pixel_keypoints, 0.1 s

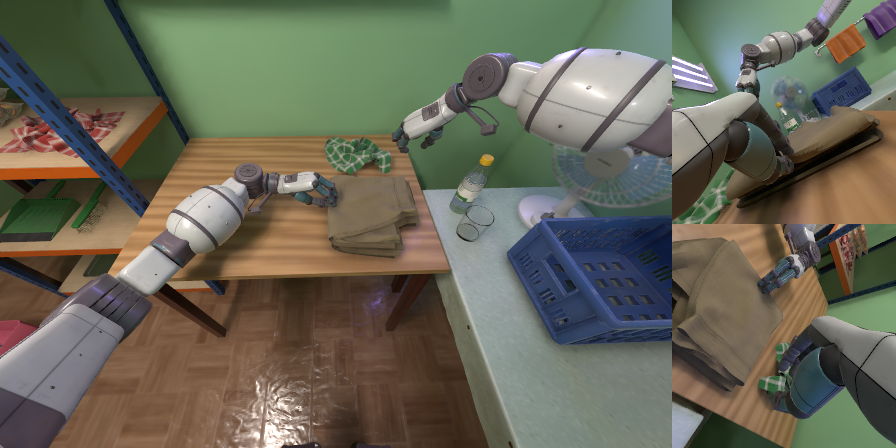R 238 -237 723, 15 17 97, -99 8 14, 35, tips 21 30 153, 30 85 154, 6 86 154. L -18 -70 767, 72 43 55, -69 45 56, 0, tips 20 -45 153, 30 -65 155, 7 -64 155. Base. Head 0 52. Camera 1384, 0 -62 -78

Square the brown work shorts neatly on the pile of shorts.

R586347501585380501569383500t500500500i500500500m500500500 L464438501491468500495464500t506464484i499524489m500514493 B500500500
